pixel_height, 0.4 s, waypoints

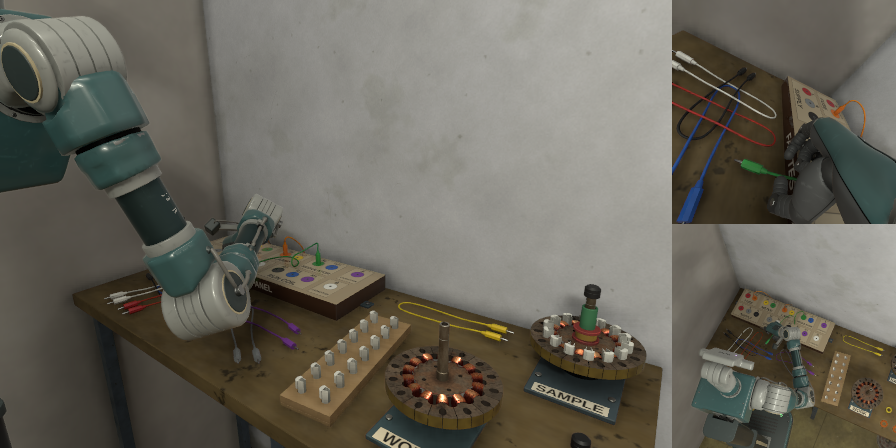R -266 401 955, -17 98 5, -54 -14 83, 12, tips 17 28 106, 17 66 108, 6 43 74, -10 40 66, -21 39 60. Base. Camera 439, -1 28 96, 100 3 0

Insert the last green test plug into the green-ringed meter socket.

R218281029490507489501t500500500i500500500m500500500r500500500l501500500 B500500500
